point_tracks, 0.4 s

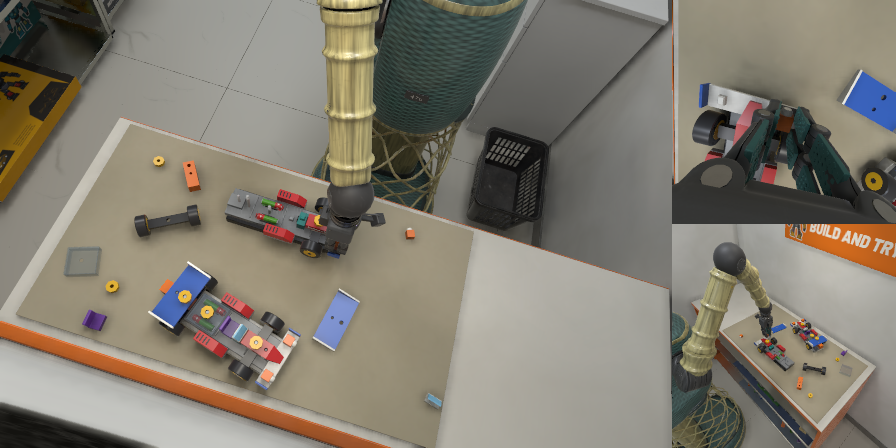R 5 40 1066, -10 41 91, -28 87 -42, 19. Base. Camera 1083, 11 -40 -91
0: (342.9, 218.6, 0.957)
1: (339.3, 232.8, 1.075)
2: (334.6, 247.7, 1.058)
base: (0.000, 0.000, 0.000)

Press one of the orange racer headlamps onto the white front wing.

0: (342.4, 219.9, 0.966)
1: (337.8, 237.4, 1.079)
2: (335.4, 245.0, 1.070)
